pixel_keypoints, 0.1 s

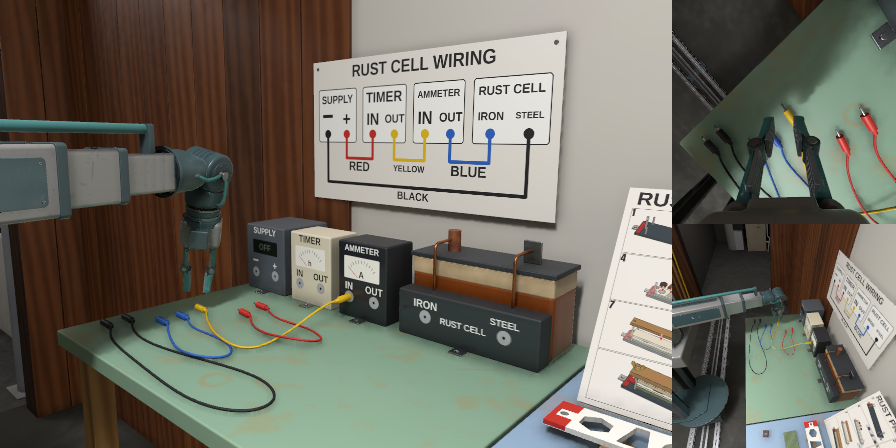R -267 113 1053, -16 92 35, 98 10 18, 24. Camera 1141, 0 -99 -16

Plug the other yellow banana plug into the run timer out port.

R367504499351588498374590502
